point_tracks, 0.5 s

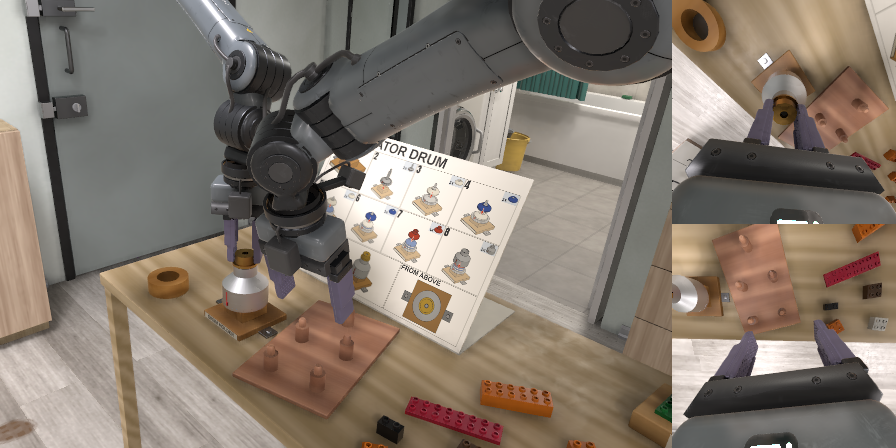R -28 91 693, 11 79 61, 82 27 -50, 80. L -147 46 900, -6 91 40, 100 7 -1, 31. Base. Camera 537, 6 -91 -40
0: (297.9, 219.9, 0.620)
1: (281.3, 283.0, 0.718)
2: (345.8, 309.9, 0.669)
10: (243.8, 181.4, 0.851)
11: (259.9, 252.6, 0.899)
12: (228.5, 250.3, 0.900)
base: (0.000, 0.000, 0.000)

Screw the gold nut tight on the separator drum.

0: (298.0, 220.0, 0.620)
1: (281.3, 283.1, 0.718)
2: (345.8, 310.0, 0.668)
10: (244.0, 181.3, 0.852)
11: (247.9, 257.1, 0.882)
12: (240.7, 246.0, 0.917)
